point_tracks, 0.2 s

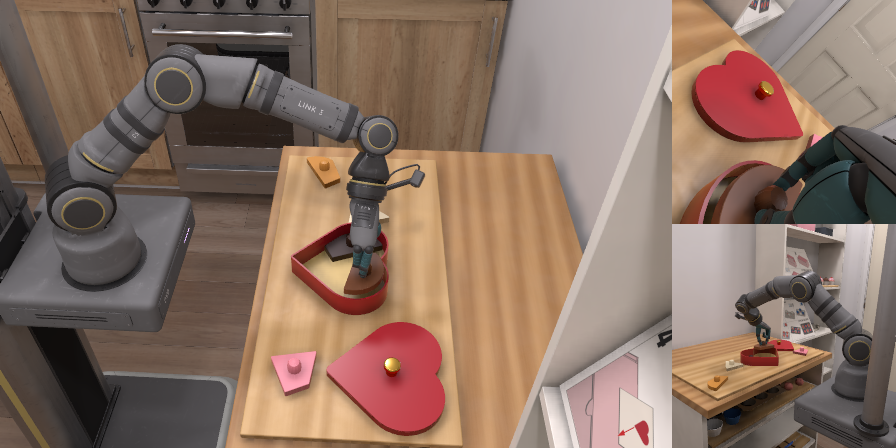R 48 70 1061, -1 73 68, -23 66 -71, 8, tips 13 25 104, 13 54 105, 5 37 53. Base. Camera 860, 0 -73 -69
0: (366.9, 211.3, 0.979)
1: (365.7, 259.1, 1.071)
2: (362.3, 270.9, 1.051)
3: (0.013, 0.025, 0.104)
4: (0.013, 0.054, 0.105)
5: (0.005, 0.037, 0.053)
base: (0.000, 0.000, 0.000)

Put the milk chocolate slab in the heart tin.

0: (367.9, 219.3, 0.989)
1: (366.2, 267.6, 1.078)
2: (363.7, 276.1, 1.063)
3: (0.013, 0.034, 0.101)
4: (0.014, 0.046, 0.102)
